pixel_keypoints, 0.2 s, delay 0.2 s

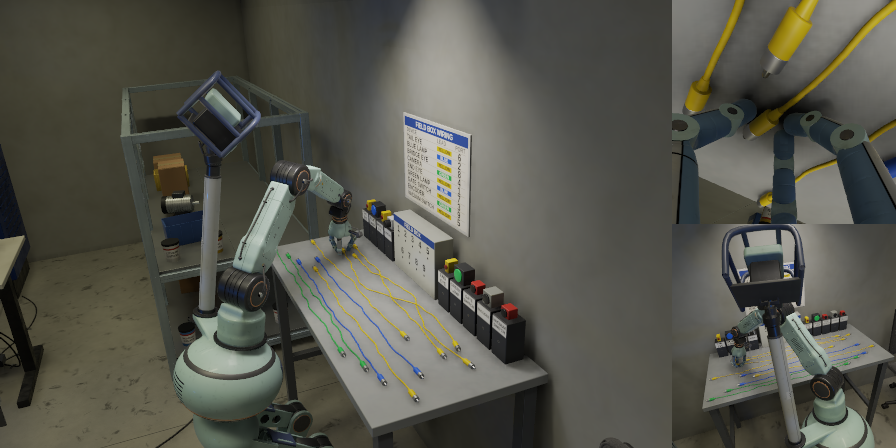R 18 106 2245, 2 81 58, -91 26 -33, 19, tips 0 -34 147, 7 4 146, -9 5 147. Base. Camera 937, -7 -93 -37

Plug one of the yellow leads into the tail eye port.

R503505501507540501500542502t500505500i497498501m504498500 B500500500
